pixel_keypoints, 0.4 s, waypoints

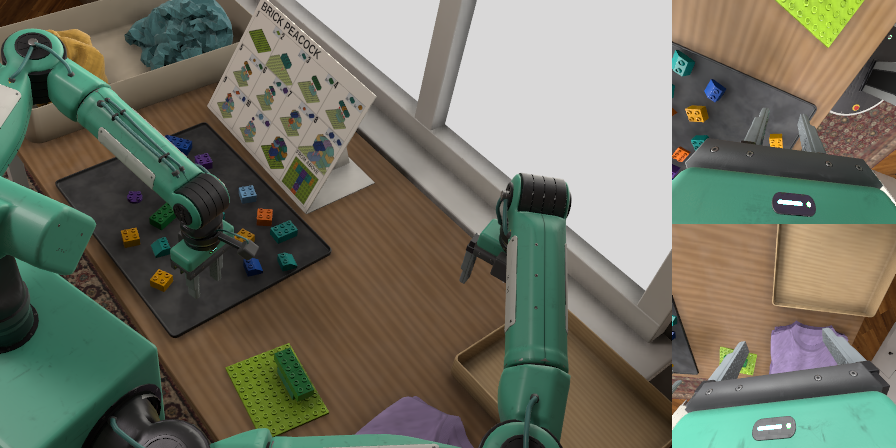R 257 110 1237, -10 68 72, 81 48 -34, 110. L -236 105 1413, -9 68 73, -60 55 -58, 43. Camera 1225, 10 -68 -73

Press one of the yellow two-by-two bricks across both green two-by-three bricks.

R681527500626572500697635500 L320500558315581554333547555
